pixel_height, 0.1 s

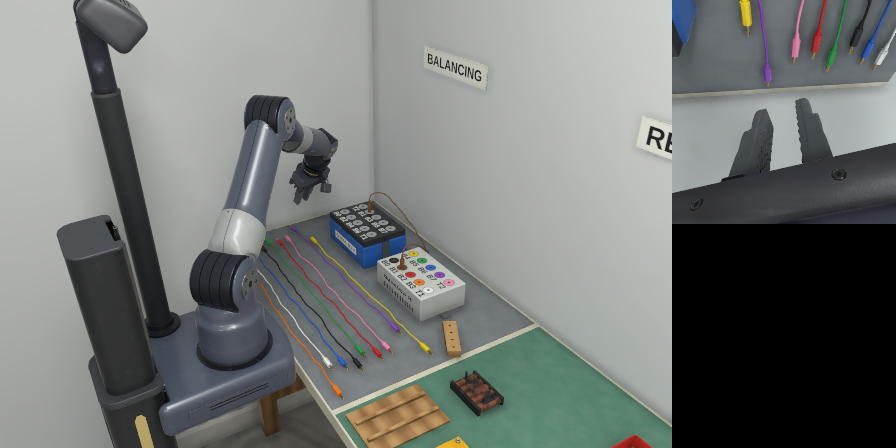R -138 810 1598, -33 88 33, -70 0 -72, 23. Base. Camera 966, -2 49 87, 100 4 0

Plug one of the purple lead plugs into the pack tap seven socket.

R300204131511511512500 B500500500
